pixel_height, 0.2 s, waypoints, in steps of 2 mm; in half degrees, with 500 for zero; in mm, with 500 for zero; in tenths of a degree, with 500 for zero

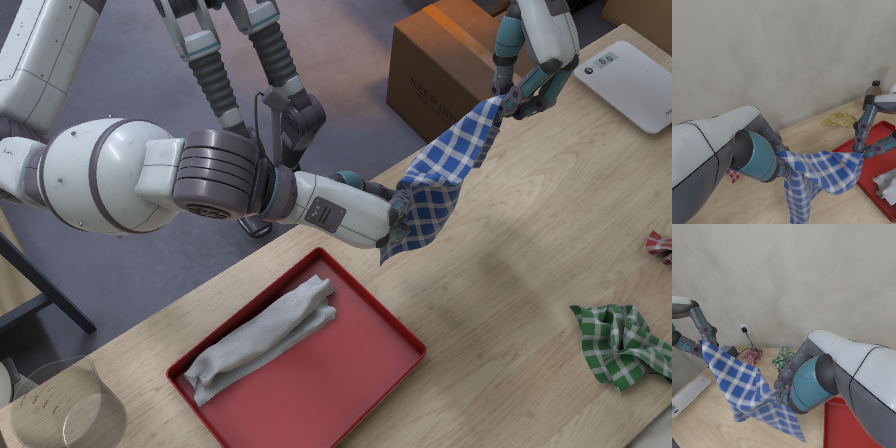R 76 657 415, 52 67 54, 72 0 -69, 0, tips 20 48 153, 31 63 155, 6 58 153. L 218 586 521, -23 96 -16, -58 0 82, 0, tips 18 -53 153, 31 -63 155, 6 -64 156. Base. Camera 1790, 0 87 50, 100 0 0

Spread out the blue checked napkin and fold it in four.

R397203556509510490500t505534485i497475488m501492495 L505091615509499487500t508464483i497524489m501514493 B500500500
